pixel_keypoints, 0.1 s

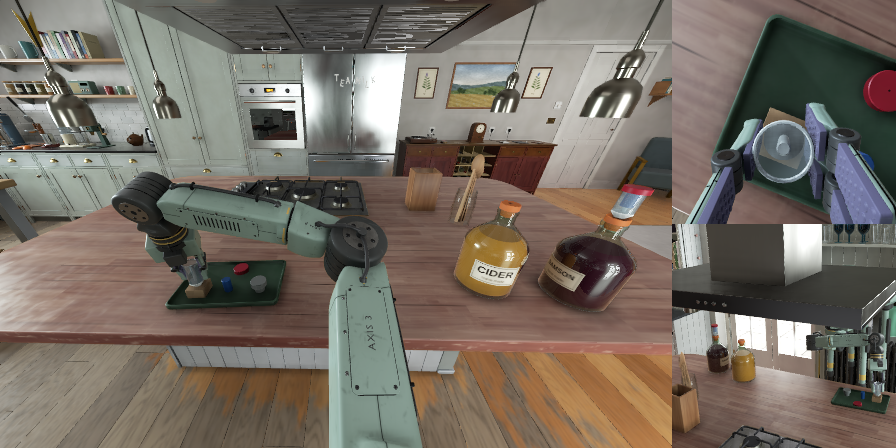R -358 118 562, -16 66 74, 91 -19 36, 32. Base. Head 21 28. Camera 441, 0 -88 -47

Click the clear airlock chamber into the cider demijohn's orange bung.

R340524497353569508362565487 E499500
